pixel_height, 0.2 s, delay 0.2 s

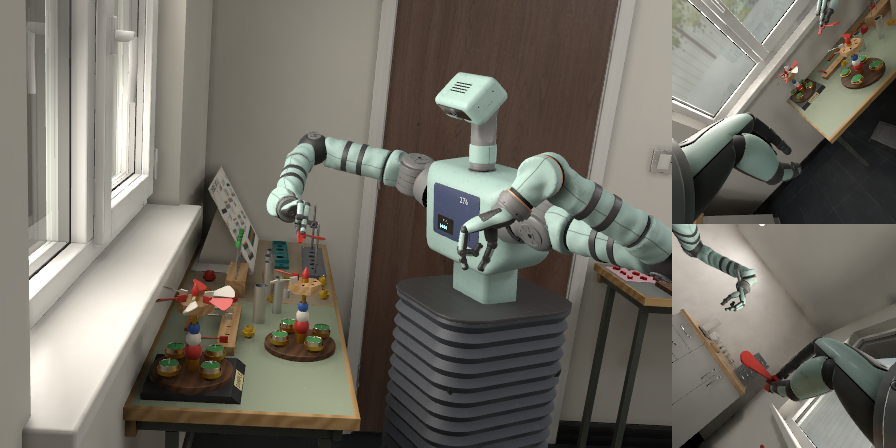R -43 392 1529, 9 55 -83, 24 -82 -51, 0, tips 13 33 105, 14 46 106, 5 38 54. L 284 347 1226, -1 100 0, 100 1 2, 7, tips 13 -25 105, 13 -54 106, 5 -37 62. Base. Camera 689, 2 23 97, 100 -9 0

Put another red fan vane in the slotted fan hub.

R310235282536500502500t502509497i501491497m500499501 L472263342500500500499t500500500i500500500m500500499 B500500500
